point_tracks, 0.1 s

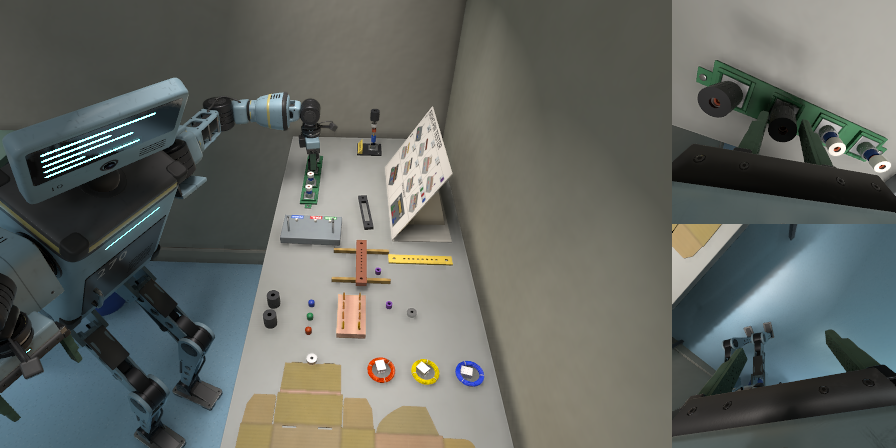R -494 270 771, 0 76 65, -45 58 -68, 110. L -88 -229 1699, 0 76 66, 16 65 -75, 44. Base. Camera 983, 0 -76 -65
0: (10.5, 340.2, 0.693)
1: (75.7, 352.4, 0.815)
2: (7.6, 415.3, 0.727)
10: (310.3, 133.4, 1.620)
11: (312.5, 166.5, 1.675)
12: (310.5, 157.2, 1.723)
base: (0.000, 0.000, 0.000)

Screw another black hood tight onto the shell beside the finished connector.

0: (10.3, 340.2, 0.693)
1: (75.6, 352.4, 0.815)
2: (7.3, 415.3, 0.727)
10: (310.1, 133.4, 1.620)
11: (316.3, 165.6, 1.680)
12: (306.7, 158.1, 1.718)
